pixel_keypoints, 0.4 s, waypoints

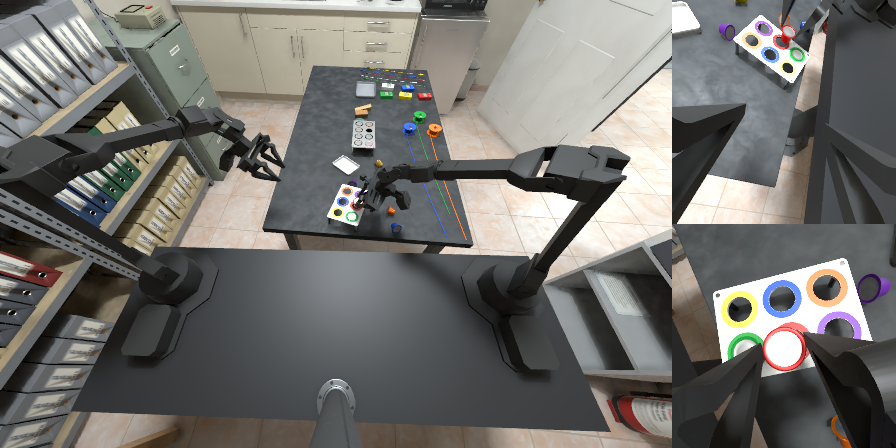R 81 -81 765, -47 30 83, 33 -81 48, 36. L -173 -156 674, 65 53 55, -3 74 -68, 66. Camera 692, 0 -54 -84

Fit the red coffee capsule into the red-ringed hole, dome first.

R542440522519471524523456516 L407378500439434500445410500
